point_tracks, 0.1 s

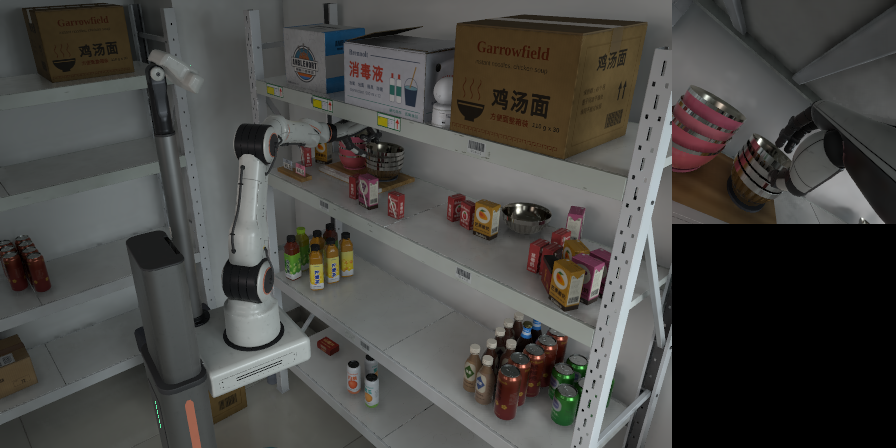R 122 -289 2031, 58 49 64, 58 -81 10, 43, tips 21 30 178, 33 94 178, 9 94 178, -14 57 94, -30 55 85. Camera 768, -3 -90 -43
0: (349.7, 124.0, 1.953)
1: (363.5, 150.8, 2.027)
2: (373.3, 137.1, 2.034)
3: (0.021, 0.030, 0.178)
4: (0.033, 0.094, 0.178)
5: (0.009, 0.094, 0.178)
6: (-0.014, 0.057, 0.094)
7: (-0.030, 0.055, 0.085)

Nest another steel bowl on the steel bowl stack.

0: (351.3, 120.9, 1.929)
1: (366.5, 146.3, 2.006)
2: (375.1, 132.9, 2.010)
3: (0.021, 0.036, 0.177)
5: (0.009, 0.093, 0.178)
7: (-0.030, 0.056, 0.085)
